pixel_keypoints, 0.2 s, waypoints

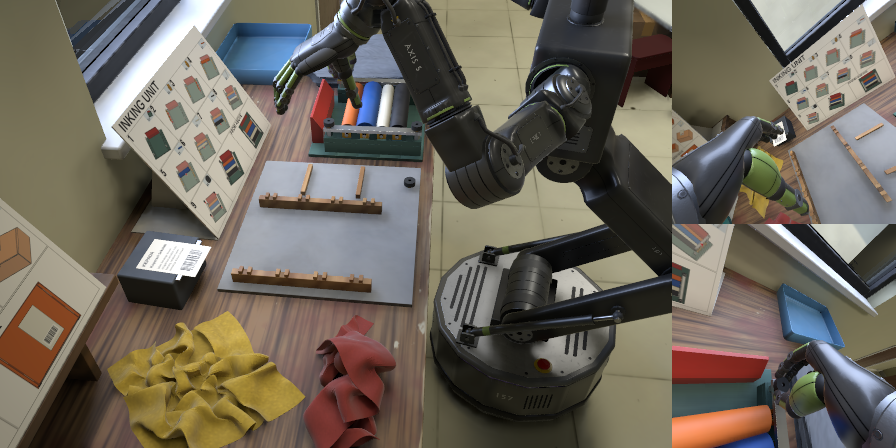R 14 -383 1512, 4 74 68, -79 -39 48, 15, tips 13 31 124, 24 60 125, 5 63 125, -10 40 60, -21 40 54. L -25 -199 962, 4 74 67, 99 4 -11, 96, tips 15 12 123, 21 -106 124, 4 -106 125, -13 -107 122, -28 -104 102. Base. Camera 829, -5 -74 -67

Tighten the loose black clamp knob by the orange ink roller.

R503207500507276502502272499t507538481i497482493m500478489r500501497l500501498 L479209500519317500449313500
